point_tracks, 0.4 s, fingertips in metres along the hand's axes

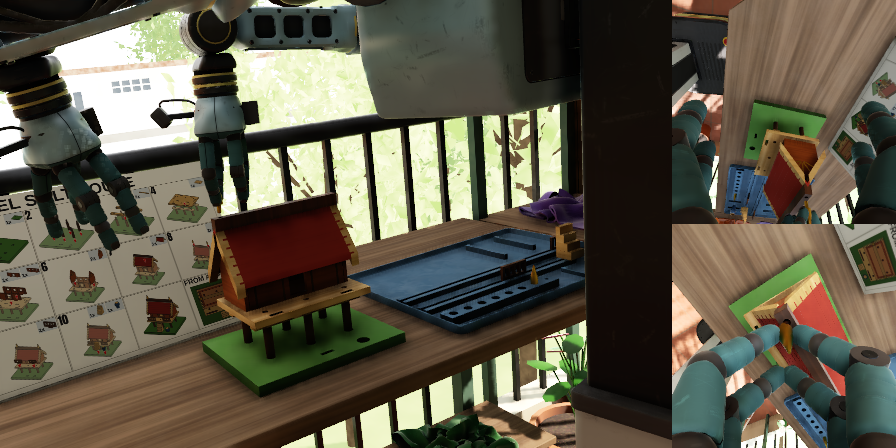R -148 -43 907, 10 97 21, -4 -21 98, 7, tips 19 -10 131, 19 13 130, -19 6 130, -19 -5 130. L -273 2 737, 25 89 37, -73 -8 68, 112, tips 19 66 131, 19 -66 131, -19 -66 131, -19 66 131. Base. Camera 398, -11 -97 -23
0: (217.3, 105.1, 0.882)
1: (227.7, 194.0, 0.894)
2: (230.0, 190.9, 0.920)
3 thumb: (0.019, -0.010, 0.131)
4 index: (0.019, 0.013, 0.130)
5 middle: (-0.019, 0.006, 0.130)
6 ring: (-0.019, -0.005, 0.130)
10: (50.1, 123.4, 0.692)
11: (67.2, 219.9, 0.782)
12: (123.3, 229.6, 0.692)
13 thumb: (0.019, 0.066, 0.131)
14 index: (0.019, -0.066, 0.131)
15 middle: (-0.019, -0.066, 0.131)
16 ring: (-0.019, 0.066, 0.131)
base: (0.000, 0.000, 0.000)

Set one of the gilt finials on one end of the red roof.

0: (218.2, 109.9, 0.884)
1: (228.5, 198.1, 0.899)
2: (230.2, 195.8, 0.918)
3 thumb: (0.019, 0.000, 0.126)
4 index: (0.019, -0.003, 0.124)
5 middle: (-0.019, -0.008, 0.123)
6 ring: (-0.019, 0.008, 0.123)
10: (50.3, 123.3, 0.692)
11: (67.3, 219.8, 0.782)
12: (123.3, 229.6, 0.693)
